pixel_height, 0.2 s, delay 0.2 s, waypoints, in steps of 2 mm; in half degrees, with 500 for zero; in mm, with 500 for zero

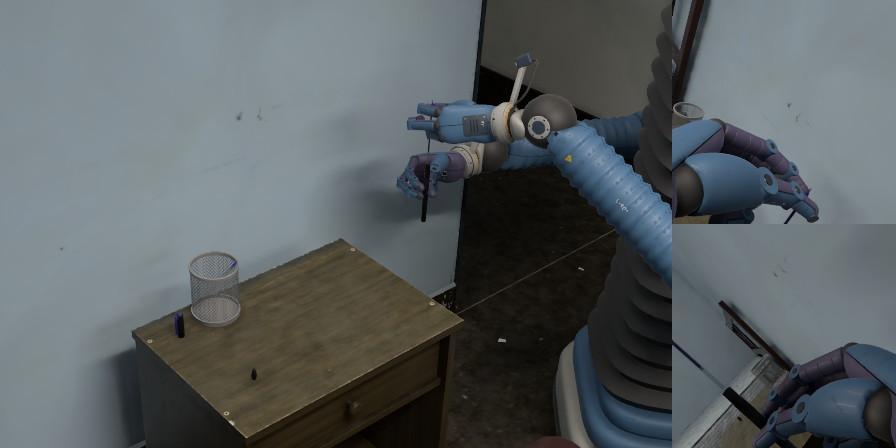R 186 977 1658, -17 -1 -98, -98 0 17, 6, tips 15 31 144, 24 52 143, 7 52 142, -10 36 58. L 189 812 1649, -32 35 88, 94 -2 35, 9, tips 21 -35 144, 24 -52 141, 6 -67 142, -9 -32 70. Camera 1560, 1 54 84, 100 -2 0

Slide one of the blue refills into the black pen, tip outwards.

R426190292501500499494t501515499i498492497m499493497r500500500 L434114371500500500496t500497500i500502499m500501500r500500500
